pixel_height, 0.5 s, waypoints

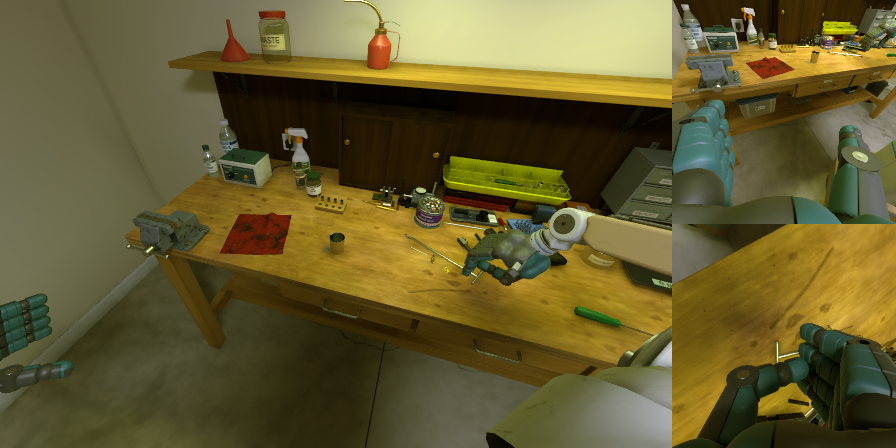R 431 624 526, -29 91 31, -62 -42 66, 0, tips 0 18 159, 43 32 184, 14 32 184, -14 32 184, -43 32 184. L -588 545 276, 59 41 69, 78 -8 -62, 156, tips 0 97 180, 43 -93 183, 14 -93 183, -14 -93 183, -43 -93 183. Camera 694, 0 65 76, 100 0 0

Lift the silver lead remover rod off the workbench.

R475282013500500500500t500500500i500500500m500500500r500500500l500500500 L043341149500500500500
